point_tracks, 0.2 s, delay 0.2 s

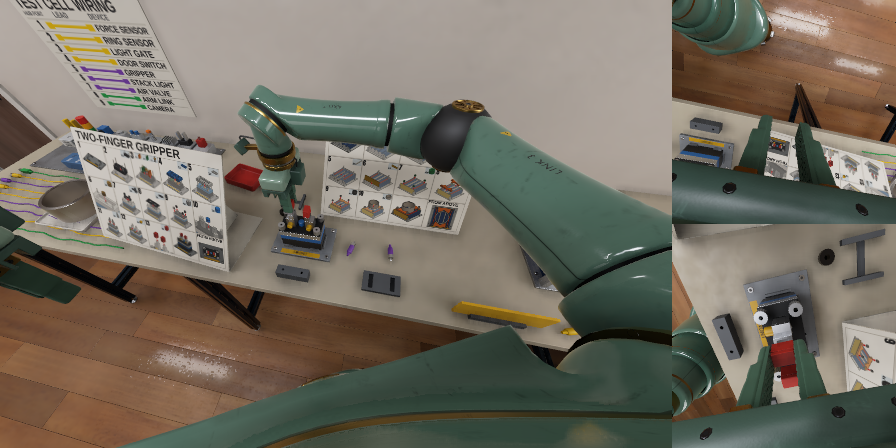R -110 -50 534, 1 60 80, 18 -79 59, 22. L -339 77 265, 0 61 79, -98 -15 12, 25. Base. Camera 555, 0 -61 -80
0: (278.5, 160.7, 0.438)
1: (286.2, 208.7, 0.522)
2: (291.5, 196.0, 0.546)
10: (-110.7, 228.0, 0.170)
11: (33.5, 284.6, 0.268)
12: (65.3, 291.6, 0.263)
base: (0.000, 0.000, 0.000)

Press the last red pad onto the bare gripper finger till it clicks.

0: (279.1, 164.4, 0.445)
1: (288.1, 207.8, 0.535)
2: (290.6, 201.6, 0.547)
10: (-110.4, 227.9, 0.170)
11: (33.6, 284.5, 0.268)
12: (65.5, 291.5, 0.263)
